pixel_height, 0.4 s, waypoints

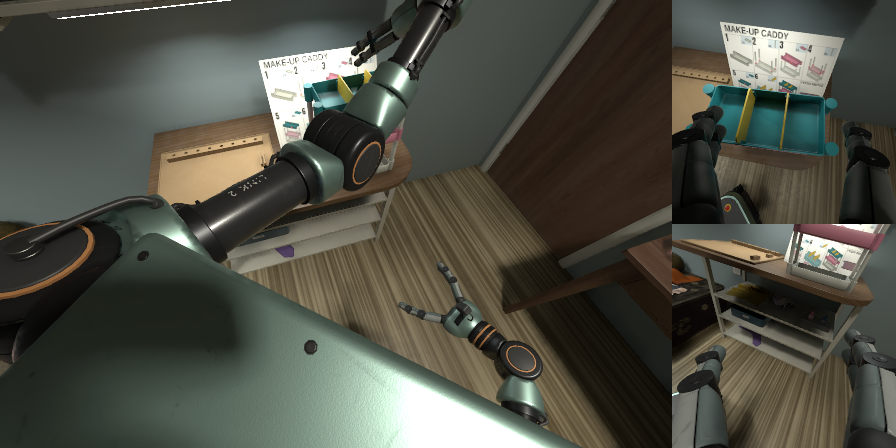R 232 641 190, -55 35 76, 74 -23 63, 126, tips 0 -75 146, 12 74 147, -12 74 147. L 115 273 634, -30 74 60, 91 3 42, 126, tips 0 75 146, 12 -74 146, -12 -74 146. Base. Camera 677, 0 86 52, 100 0 0

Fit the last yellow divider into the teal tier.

done
